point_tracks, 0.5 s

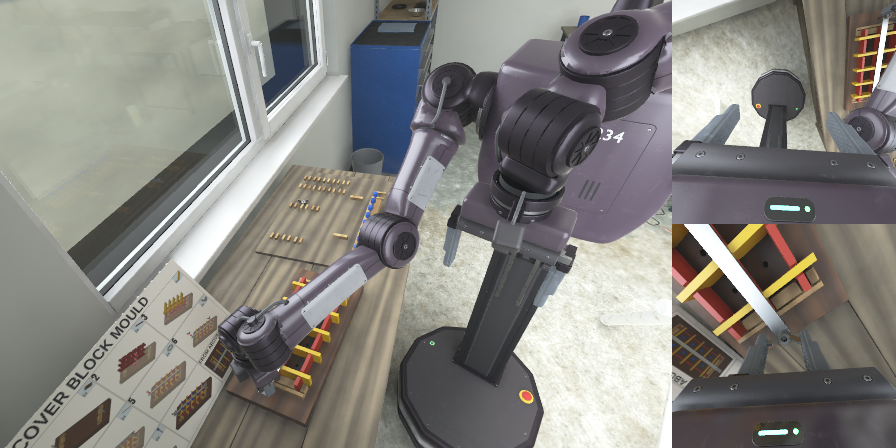R -158 344 769, 5 74 67, 61 51 -61, 41. L 211 68 470, 6 75 66, -80 -37 48, 110. Base. Camera 854, -5 -75 -66
0: (251.5, 352.8, 0.689)
1: (256.5, 369.5, 0.788)
2: (269.9, 391.1, 0.750)
10: (518.4, 203.9, 0.390)
11: (446.1, 254.1, 0.501)
12: (544.9, 296.4, 0.439)
base: (0.000, 0.000, 0.000)

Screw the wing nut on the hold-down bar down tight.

0: (251.3, 353.3, 0.689)
1: (257.9, 366.5, 0.793)
2: (268.4, 395.3, 0.745)
10: (518.3, 203.7, 0.391)
11: (446.0, 253.9, 0.501)
12: (544.7, 296.2, 0.439)
